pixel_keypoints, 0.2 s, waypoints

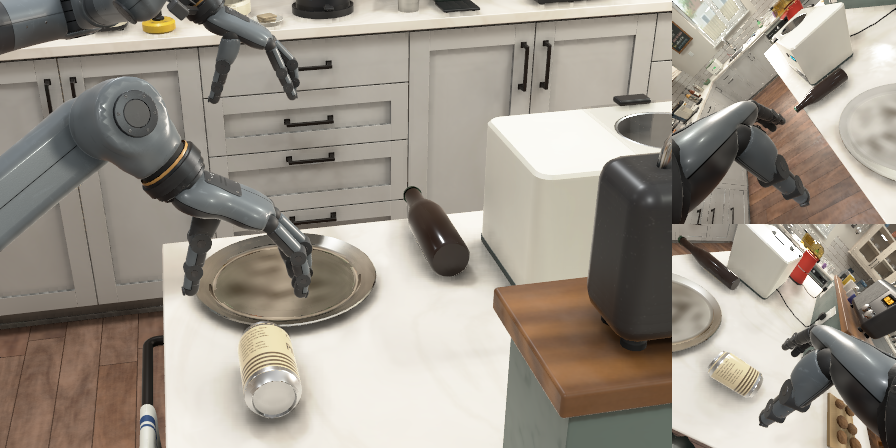R -97 57 977, 3 90 44, 98 -10 14, 96, tips 17 -10 123, 29 103 124, 6 103 125, -18 103 121. L -127 -202 1412, 3 89 46, -98 10 -14, 96, tips 17 13 122, 29 -106 123, 6 -107 125, -18 -107 121. Camera 681, -3 -89 -46

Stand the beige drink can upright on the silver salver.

R410443548368602539467586538t500505501i500495500m500495500r500495500 L411187501
